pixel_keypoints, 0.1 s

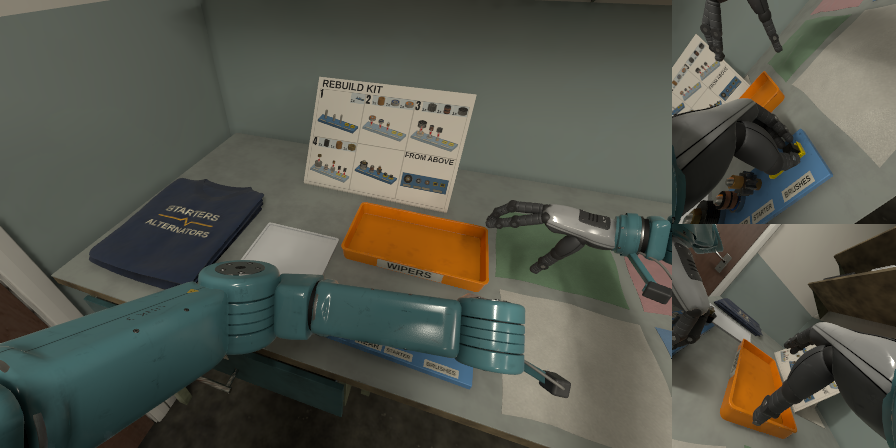R 322 37 574, -49 41 77, -69 -72 -5, 96, tips 15 -12 123, 21 106 124, 4 106 125. L 211 199 533, -1 75 66, -37 62 -70, 19, tips 16 -29 124, 21 -63 125, 4 -63 125. Base. Head 20 41. Camera 545, 0 -75 -66

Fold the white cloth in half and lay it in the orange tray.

Rt500500500 L647613500623694497625659503t499500500i500497500m500498500 B500500500
